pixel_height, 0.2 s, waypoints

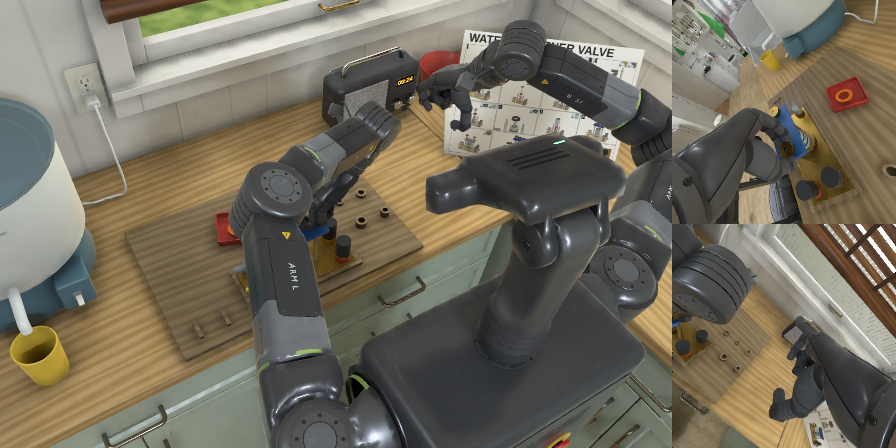R 228 690 866, 0 100 0, -67 0 75, 31, tips 16 15 107, 16 78 108, 6 44 74, -10 40 66, -21 39 60. L 1 844 748, 0 100 -2, 85 1 52, 20, tips 16 -29 124, 24 -64 125, 6 -64 125, -10 -40 64, -22 -39 58. Base. Camera 994, 3 75 66, 100 -5 0

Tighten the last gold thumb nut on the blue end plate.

R439119304500500500499t500501500i500499500m500500500r500500499l500500500 L315217150500558499485t502477492i498512496m500509496r500500497l501500498 B500500500
